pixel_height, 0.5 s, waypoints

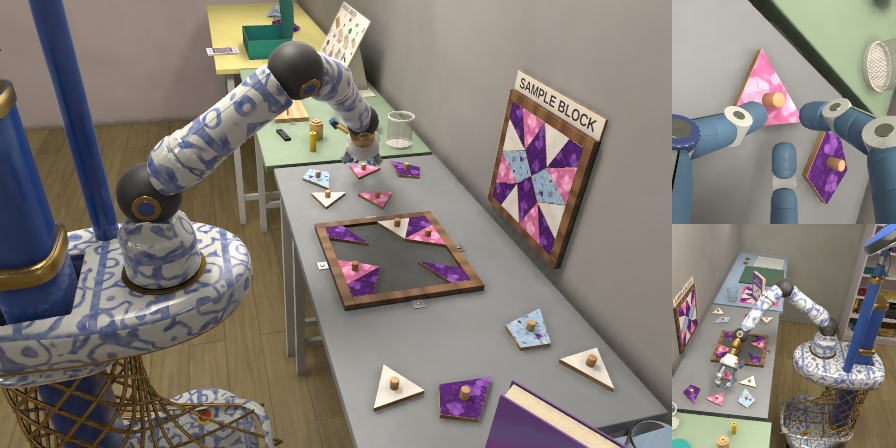R 88 617 1291, 7 69 72, 90 -36 25, 26, tips 0 -21 146, 18 10 146, -18 11 147. Base. Camera 685, 1 55 84, 100 -2 0

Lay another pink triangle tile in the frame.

R362161033500500500499t500501500i500500500m501499499
